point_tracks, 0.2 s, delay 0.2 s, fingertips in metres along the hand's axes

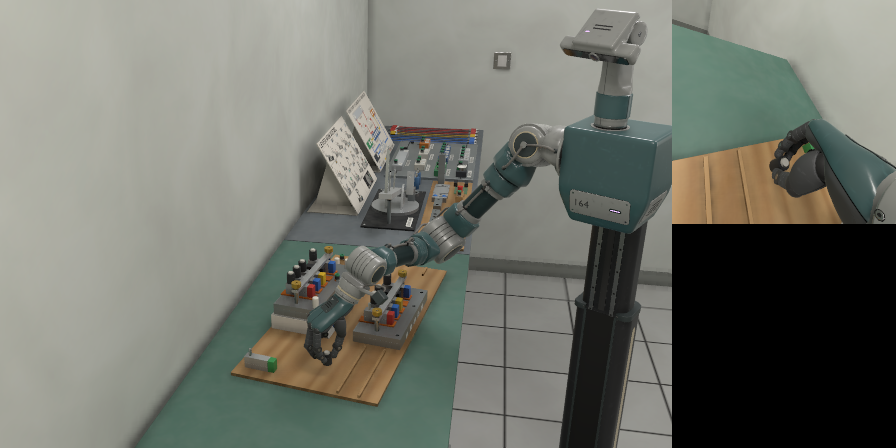R -20 296 1621, 0 92 39, -90 17 -39, 14, tips 15 32 124, 24 59 125, 7 62 125, -10 40 61, -21 40 55. Base. Camera 959, -1 -93 -38
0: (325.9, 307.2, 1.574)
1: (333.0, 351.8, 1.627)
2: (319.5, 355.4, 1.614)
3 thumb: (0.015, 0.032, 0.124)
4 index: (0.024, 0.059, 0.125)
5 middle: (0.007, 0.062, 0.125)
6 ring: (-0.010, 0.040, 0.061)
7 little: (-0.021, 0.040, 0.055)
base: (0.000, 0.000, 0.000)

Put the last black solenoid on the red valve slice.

0: (341.4, 281.6, 1.630)
1: (345.8, 326.1, 1.680)
2: (337.9, 328.1, 1.672)
3 thumb: (0.016, 0.040, 0.122)
4 index: (0.023, 0.055, 0.124)
5 middle: (0.006, 0.058, 0.124)
6 ring: (-0.010, 0.041, 0.057)
7 little: (-0.021, 0.041, 0.053)
